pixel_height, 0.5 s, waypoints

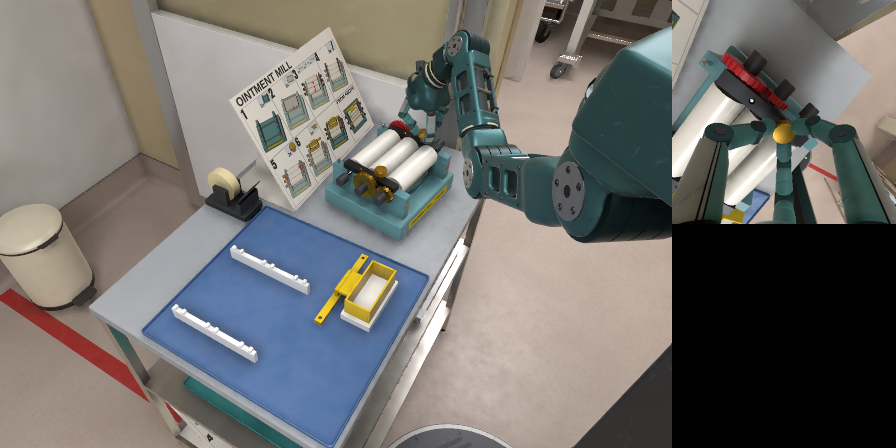R 210 668 949, 8 99 12, 90 -2 -44, 19, tips 0 -20 150, 16 9 150, -13 8 149. Base. Camera 825, 0 72 70, 100 0 0

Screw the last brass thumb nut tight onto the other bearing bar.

R424131158503524503502t500499499i501500501m499500501
